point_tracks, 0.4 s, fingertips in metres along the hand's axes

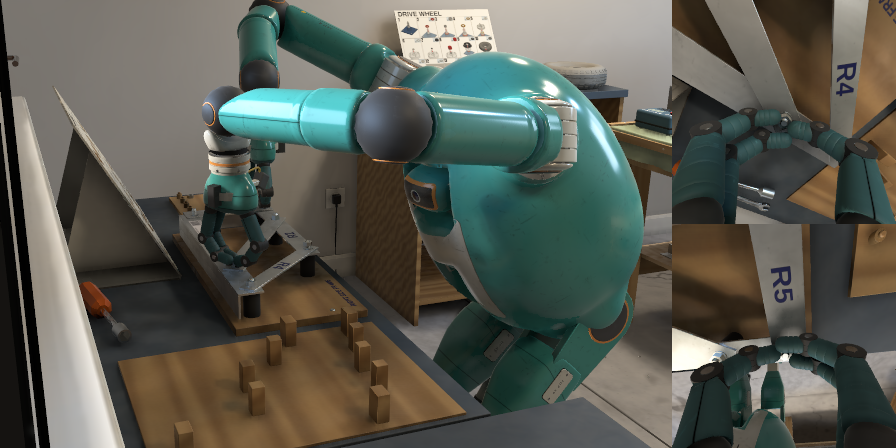R -140 -33 1587, -2 95 30, -30 -29 91, 1, tips 0 -12 130, 12 0 126, -12 13 132. L -155 62 1286, 0 95 31, 81 18 -56, 0, tips 0 12 130, 12 -11 132, -12 1 127. Base. Camera 504, 1 -95 -30
0: (259.1, 142.1, 1.551)
1: (261.1, 206.9, 1.577)
2: (258.6, 203.9, 1.596)
3 thumb: (0.000, -0.012, 0.130)
4 index: (0.012, 0.000, 0.126)
5 middle: (-0.012, 0.013, 0.132)
10: (229.6, 187.4, 1.249)
11: (237.4, 265.5, 1.281)
12: (227.3, 262.7, 1.292)
13 thumb: (0.000, 0.012, 0.130)
14 index: (0.012, -0.011, 0.132)
15 middle: (-0.012, 0.001, 0.127)
base: (0.000, 0.000, 0.000)

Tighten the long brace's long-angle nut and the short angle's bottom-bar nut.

0: (258.8, 142.4, 1.550)
1: (261.8, 208.3, 1.571)
2: (257.5, 203.1, 1.603)
3 thumb: (0.000, -0.018, 0.130)
4 index: (0.012, 0.014, 0.128)
5 middle: (-0.012, 0.019, 0.131)
10: (229.5, 188.3, 1.249)
11: (241.1, 267.4, 1.276)
12: (223.5, 262.4, 1.296)
13 thumb: (0.000, 0.020, 0.130)
14 index: (0.012, -0.019, 0.131)
15 middle: (-0.012, -0.014, 0.129)
